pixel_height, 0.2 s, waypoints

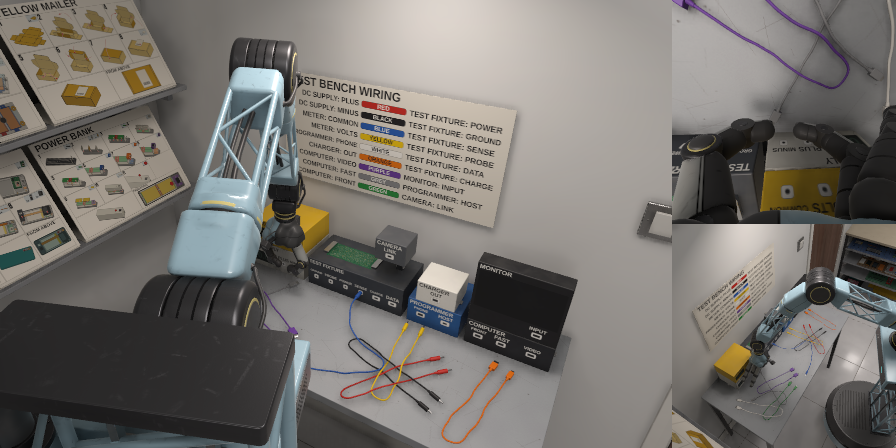R -136 900 1237, -5 100 3, -84 -6 54, 22, tips 0 -24 158, 30 125 157, 0 22 160, -30 125 157. Base. Camera 975, 1 52 86, 100 -2 0

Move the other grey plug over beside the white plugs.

R285268067500500500499t500500499m500501500r500500500 B500500500
